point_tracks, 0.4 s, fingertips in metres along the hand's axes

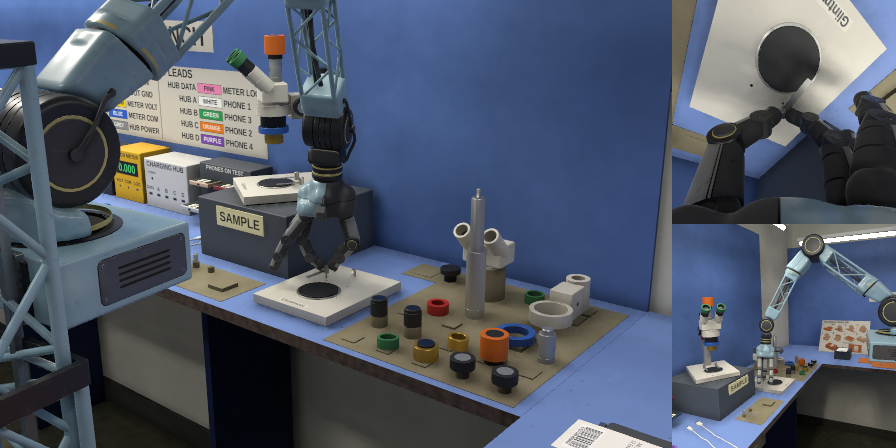R -20 73 1617, -2 92 38, -99 -8 14, 4, tips 0 -15 175, 30 99 175, 0 12 177, -30 98 175. Base. Camera 599, -2 -96 -29
0: (325.8, 203.6, 1.571)
1: (330.8, 259.6, 1.615)
2: (319.2, 258.6, 1.619)
3 thumb: (0.000, -0.015, 0.175)
4 index: (0.030, 0.099, 0.175)
5 middle: (0.000, 0.012, 0.177)
6 ring: (-0.030, 0.098, 0.175)
base: (0.000, 0.000, 0.000)

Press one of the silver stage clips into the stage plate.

0: (324.0, 205.1, 1.571)
1: (329.2, 260.8, 1.616)
2: (319.4, 260.2, 1.619)
3 thumb: (0.000, 0.009, 0.162)
4 index: (0.030, 0.098, 0.175)
5 middle: (0.000, -0.025, 0.155)
